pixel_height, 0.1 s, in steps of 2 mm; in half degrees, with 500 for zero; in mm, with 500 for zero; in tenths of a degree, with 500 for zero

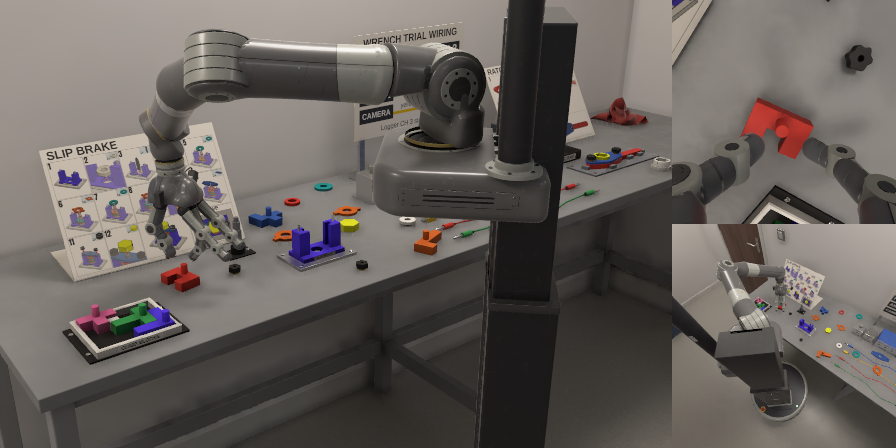R -339 702 1584, 5 100 -1, 94 -5 -34, 33, tips 0 -29 176, 30 125 157, 0 27 178, -30 123 159. Base. Camera 1582, 0 38 93, 100 1 0

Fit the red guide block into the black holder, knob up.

R181254433500500500491t500503500i500500500m500495499r500503497 B500500500
